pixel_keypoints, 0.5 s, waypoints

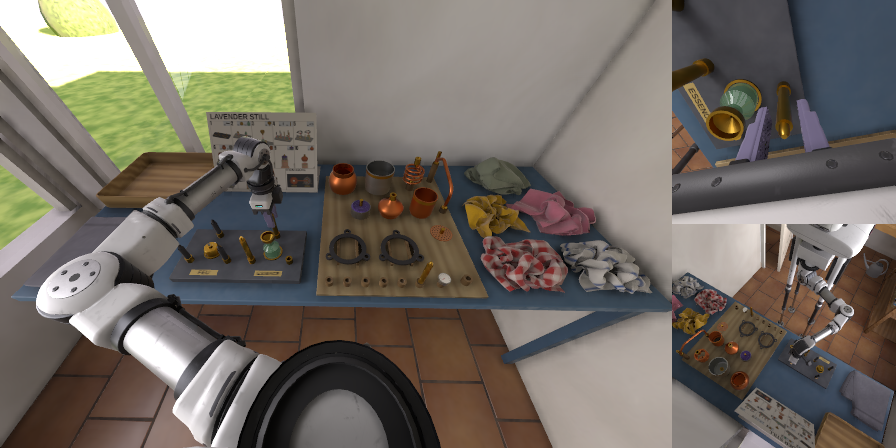R -196 -15 695, 0 67 74, 2 -74 67, 30. Base. Camera 608, 0 -68 -74

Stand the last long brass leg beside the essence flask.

R426434467 B500500500
